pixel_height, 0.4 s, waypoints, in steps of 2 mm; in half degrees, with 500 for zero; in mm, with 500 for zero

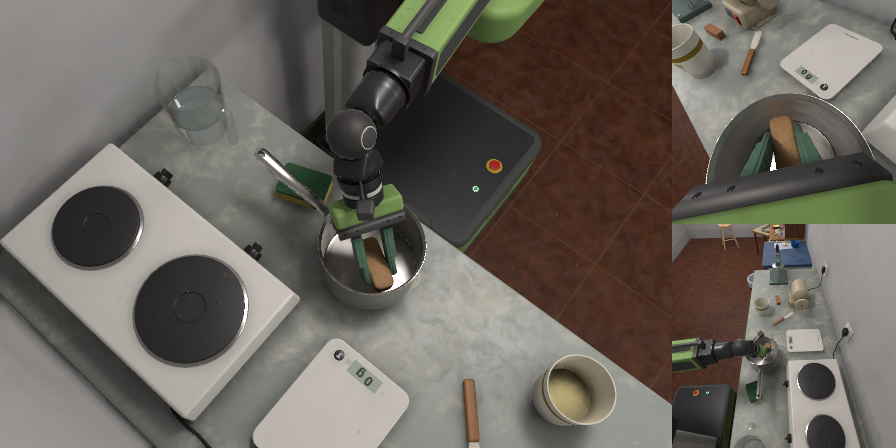R 66 960 323, 19 82 -54, -94 0 -33, 35. Camera 1852, -1 92 39, 100 1 0

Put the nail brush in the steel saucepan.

R376276427498500499491
